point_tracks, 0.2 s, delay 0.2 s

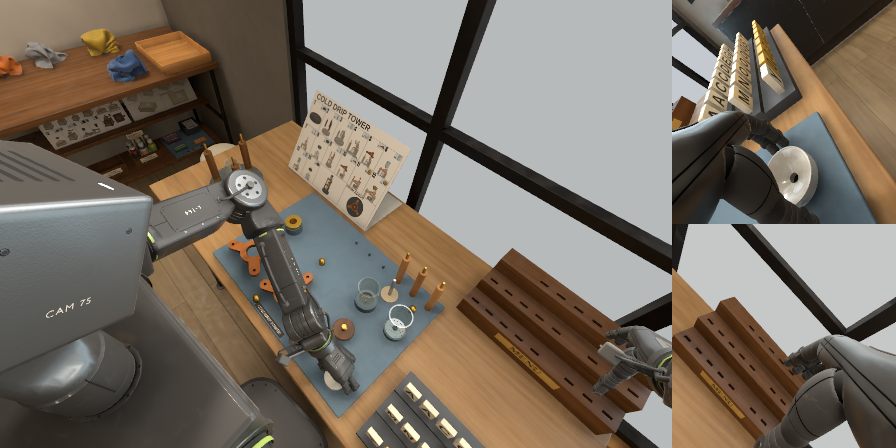R 412 209 470, -3 62 78, 66 -58 49, 81, tips 13 -10 103, 18 89 104, 3 90 105, -11 90 102, -24 88 86. L -2 359 728, -3 61 79, -79 -50 35, 68, tips 13 1 105, 20 -79 106, 5 -80 106, -8 -33 55, -18 -33 50. Base. Camera 820, 3 -62 -78
0: (678.3, 333.6, 0.376)
1: (599.0, 388.5, 0.446)
2: (614.4, 335.7, 0.494)
3: (0.013, -0.010, 0.103)
4: (0.018, 0.089, 0.104)
5: (0.003, 0.090, 0.105)
6: (-0.011, 0.090, 0.102)
7: (-0.024, 0.088, 0.086)
10: (336.1, 362.7, 0.633)
11: (319.8, 363.7, 0.743)
12: (349.4, 388.8, 0.712)
13: (0.013, 0.001, 0.105)
14: (0.020, -0.079, 0.106)
15: (0.005, -0.080, 0.106)
16: (-0.008, -0.033, 0.055)
17: (-0.018, -0.033, 0.050)
base: (0.000, 0.000, 0.000)

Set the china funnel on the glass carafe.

0: (678.1, 333.3, 0.376)
1: (598.8, 388.3, 0.446)
2: (614.3, 335.6, 0.494)
10: (336.0, 362.6, 0.633)
11: (321.2, 364.9, 0.741)
12: (347.7, 387.4, 0.714)
13: (0.013, -0.003, 0.105)
14: (0.020, -0.074, 0.105)
15: (0.005, -0.073, 0.106)
17: (-0.017, -0.033, 0.050)
